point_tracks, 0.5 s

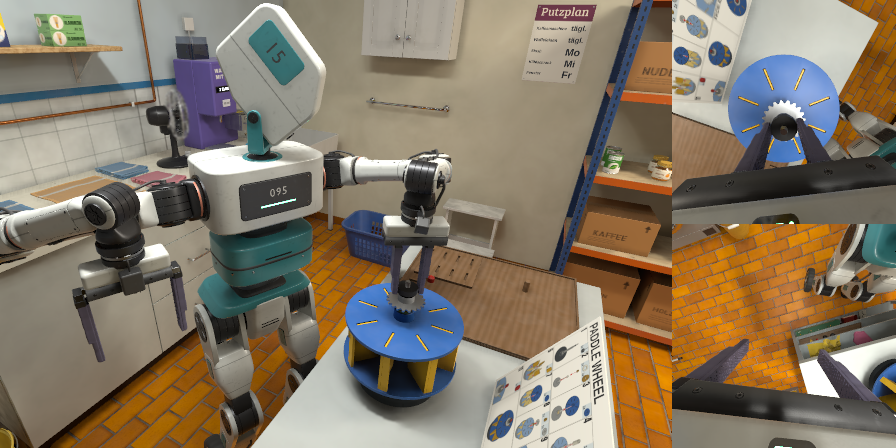R -350 205 717, -3 90 44, 80 -24 54, 128. L 159 140 880, -3 90 44, -100 -1 -6, 47. Base. Camera 768, 3 -90 -44
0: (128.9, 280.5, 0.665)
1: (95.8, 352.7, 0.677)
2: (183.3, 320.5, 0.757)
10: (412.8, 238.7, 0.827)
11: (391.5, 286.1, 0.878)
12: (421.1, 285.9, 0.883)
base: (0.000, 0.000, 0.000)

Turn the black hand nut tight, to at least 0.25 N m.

0: (128.9, 280.6, 0.664)
1: (95.8, 352.8, 0.677)
2: (183.4, 320.6, 0.757)
10: (413.2, 239.2, 0.827)
11: (393.6, 292.0, 0.860)
12: (419.5, 281.5, 0.899)
